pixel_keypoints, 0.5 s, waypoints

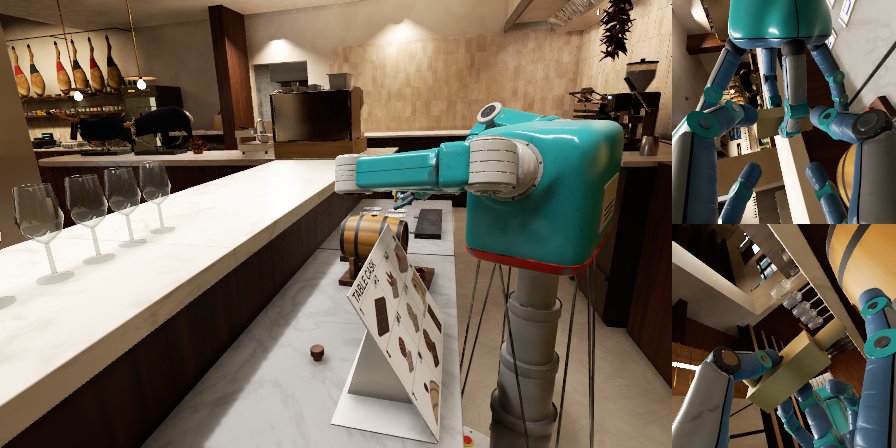R 209 -128 1313, -95 6 -30, 30 35 -89, 15, tips 0 -14 122, 76 0 122, 0 15 122, -85 0 118. L 231 -123 1263, -35 -4 94, 68 68 28, 58, tips 0 36 123, 36 0 123, 0 -36 123, -36 0 123. Base. Camera 555, -4 -96 -28

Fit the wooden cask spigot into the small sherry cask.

R592441500559441495562443505t500525482i500500500m500464470r499500500 L584440522571453519558430521t500494500i493500500m500507500r507500500
